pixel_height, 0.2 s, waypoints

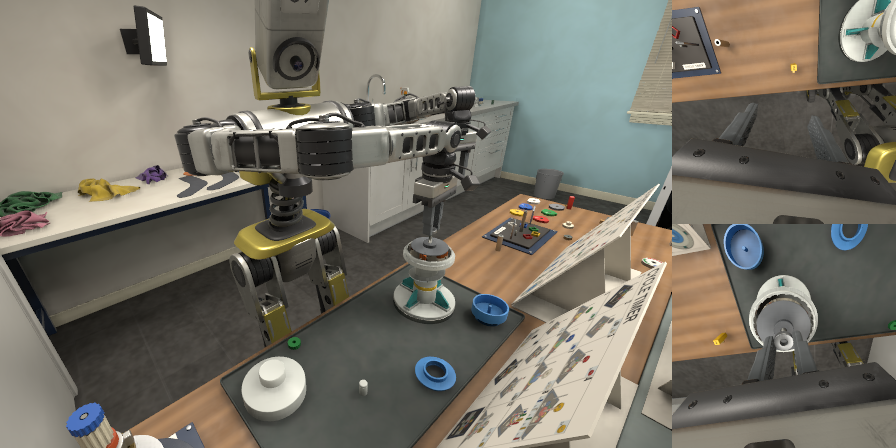R 213 349 677, 0 100 0, -70 0 -72, 24. L 328 302 918, 1 100 0, -93 1 -38, 70. Base. Camera 578, -1 44 90, 100 3 0

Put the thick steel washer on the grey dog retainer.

R430228222499500500476 L450174276 B500500500
